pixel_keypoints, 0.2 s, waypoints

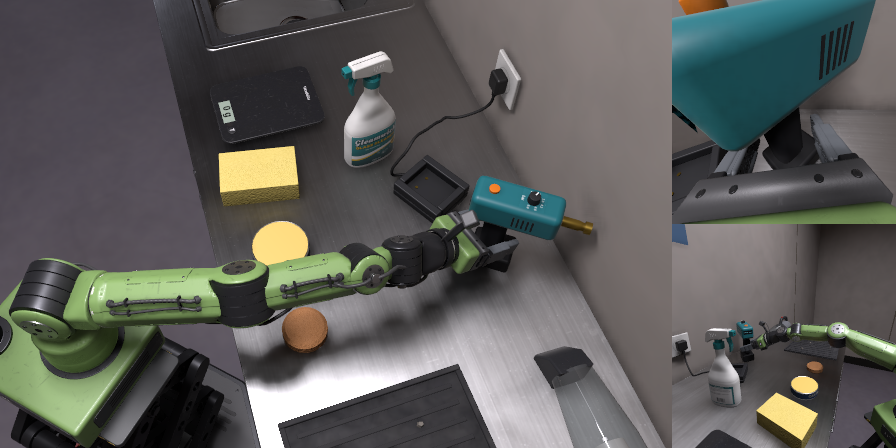R 284 12 1299, 80 -21 56, 52 71 -47, 71. Camera 2091, -1 -54 -84

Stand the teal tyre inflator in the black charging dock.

R610531500648493493666524507
